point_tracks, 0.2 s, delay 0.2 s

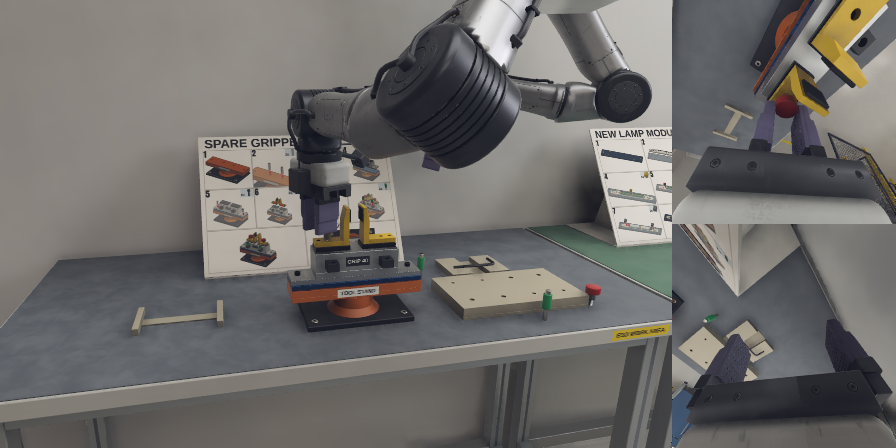R 218 -145 1141, -22 92 32, 20 -28 94, 94. L -26 -1 808, 0 96 28, 61 23 -76, 23. Base. Camera 392, 0 -96 -28
0: (446.8, 106.5, 1.102)
1: (430.7, 163.3, 1.087)
2: (431.7, 155.3, 1.194)
10: (318.2, 147.8, 0.774)
11: (326.7, 225.7, 0.792)
12: (311.1, 219.6, 0.824)
base: (0.000, 0.000, 0.000)

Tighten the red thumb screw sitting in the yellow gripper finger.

0: (446.9, 106.5, 1.102)
1: (430.9, 163.4, 1.087)
2: (431.8, 155.3, 1.194)
10: (317.0, 146.8, 0.786)
11: (315.9, 222.2, 0.810)
12: (319.5, 218.9, 0.829)
